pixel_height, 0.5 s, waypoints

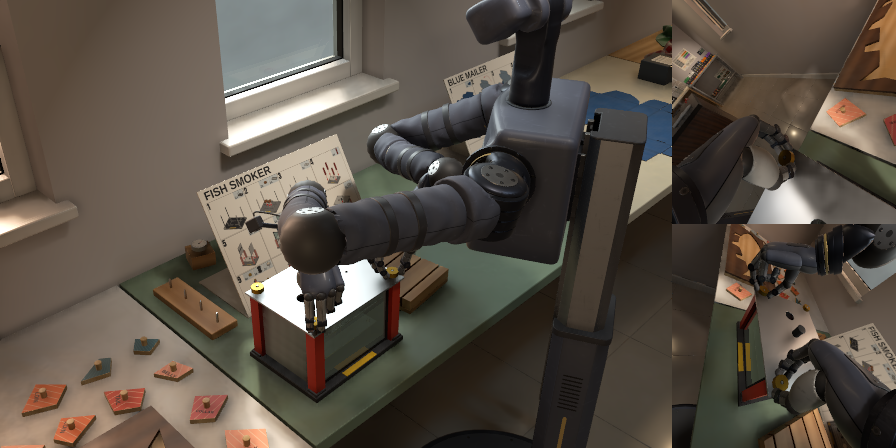R 102 876 1239, -1 100 0, -98 -1 -19, 17, tips 15 30 124, 24 61 125, 6 63 125, -10 42 56, -22 42 51. L -53 877 1083, 0 100 0, -20 0 98, 17, tips 15 -32 124, 24 -63 125, 6 -65 125, -10 -43 56, -22 -42 51. Base. Camera 1062, -1 53 85, 100 1 0

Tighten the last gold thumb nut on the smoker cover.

R391269186500463500502t500498500i500502500m500502500r500500500l501499501 L314320185500465501502t500502500i500498500m500498500r500500500l500500500 B500500500
